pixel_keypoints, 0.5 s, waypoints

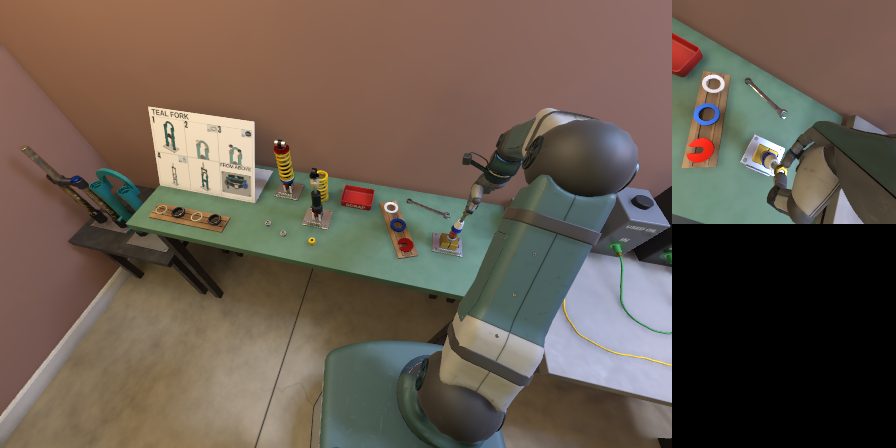R 388 -27 799, -30 90 33, 40 -19 90, 4, tips 18 33 107, 18 58 107, 7 45 64. Base. Camera 798, 0 -60 -80

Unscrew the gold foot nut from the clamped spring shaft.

R634425508631487505628485496t500508496i501492497m500500500 B500500500
